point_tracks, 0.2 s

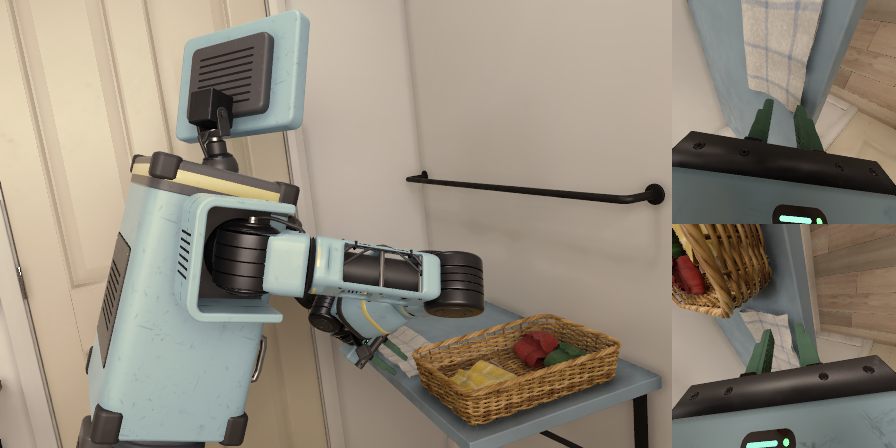R 131 302 1174, 70 61 37, -63 77 -9, 29. L 78 271 1372, 66 56 50, -64 77 -1, 29. Base. Camera 1352, -13 -98 -17
0: (357.4, 332.0, 1.130)
1: (401.9, 352.5, 1.177)
2: (388.2, 370.3, 1.172)
10: (334.6, 306.9, 1.312)
11: (359.5, 336.9, 1.372)
12: (371.9, 322.2, 1.372)
base: (0.000, 0.000, 0.000)

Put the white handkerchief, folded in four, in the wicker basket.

0: (355.5, 331.2, 1.127)
1: (400.5, 351.2, 1.175)
2: (385.9, 370.2, 1.170)
10: (332.8, 306.3, 1.309)
11: (357.8, 336.4, 1.369)
12: (370.2, 321.6, 1.369)
